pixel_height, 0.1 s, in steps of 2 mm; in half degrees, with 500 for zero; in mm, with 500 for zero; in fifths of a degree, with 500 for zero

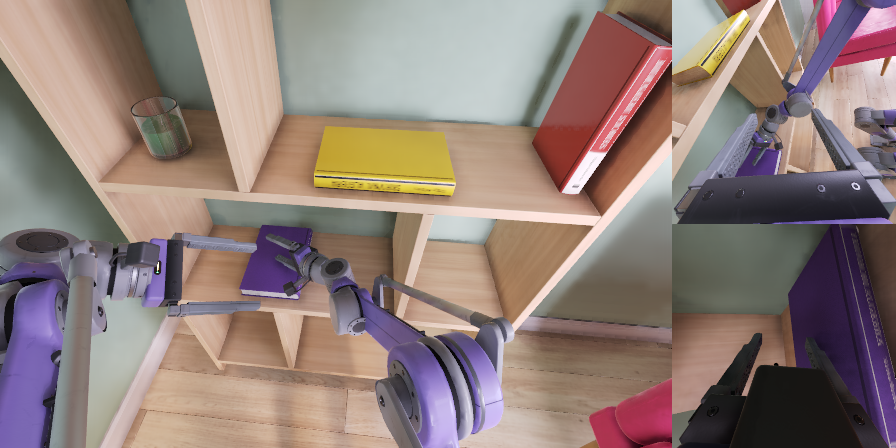R -165 691 570, -72 31 62, 23 95 -20, 64. L -132 413 286, 80 51 32, 16 33 -93, 80. Head 6 46. Camera 1292, 0 72 69, 100 0 0

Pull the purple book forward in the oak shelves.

R275250294 L248275439
